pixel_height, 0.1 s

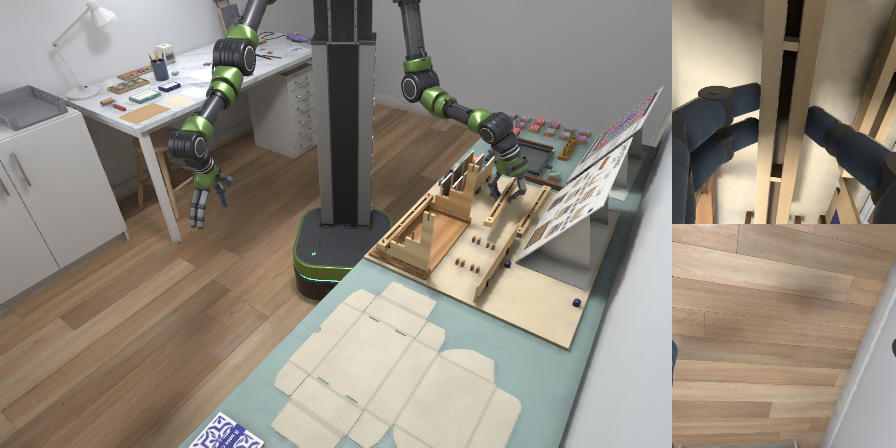R -387 777 1064, -5 98 -18, -32 -19 -93, 126, tips 0 -75 146, 12 74 147, -12 74 147. L 521 834 1194, 0 100 0, 84 0 -55, 20, tips 0 18 144, 12 -19 147, -12 -19 146. Base. Camera 914, -2 61 79, 100 3 0

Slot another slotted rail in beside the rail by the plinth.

R211212137500500500500 L506177156500501500485t500478489i500521491m500520492 B500500500
